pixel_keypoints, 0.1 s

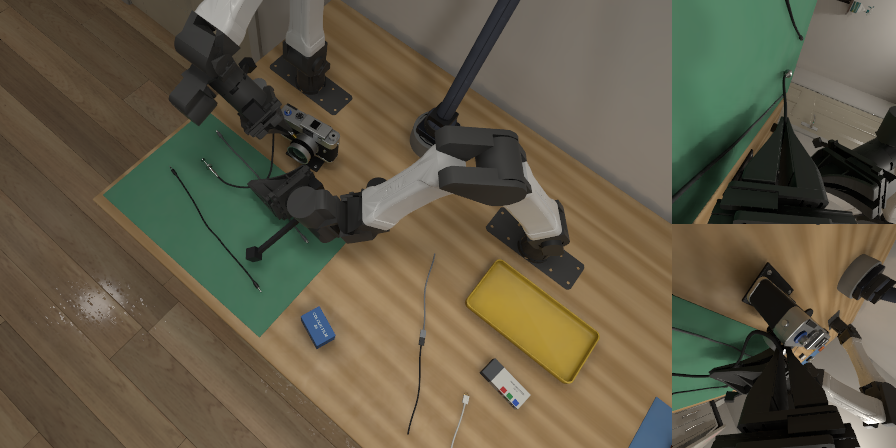R -96 -184 955, 62 55 56, 76 -61 -24, 6. L -161 -74 964, -63 -58 51, -21 -51 -84, 3. Camera 911, 5 -39 -92

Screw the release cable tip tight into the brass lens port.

R402295503446361502453353499 L452495500416438503418446497
